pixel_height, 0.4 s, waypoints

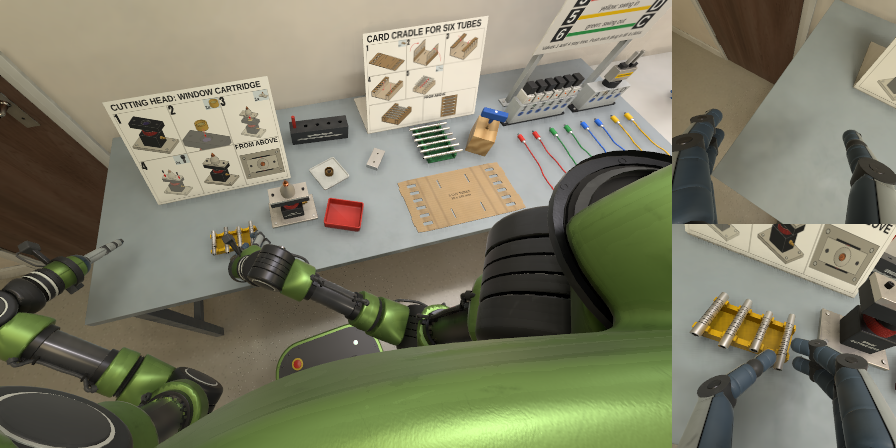R -231 699 298, -22 66 72, 81 -30 51, 16, tips 0 -17 145, 12 16 146, -12 16 147. L -594 633 221, -40 77 50, 77 -2 64, 126, tips 0 75 145, 12 -74 147, -12 -74 147. Base. Camera 755, 0 89 45, 100 0 0

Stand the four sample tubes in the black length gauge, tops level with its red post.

R251244036500498500501t500500500i500500500m500501500 L085261122500500500500 B500500500
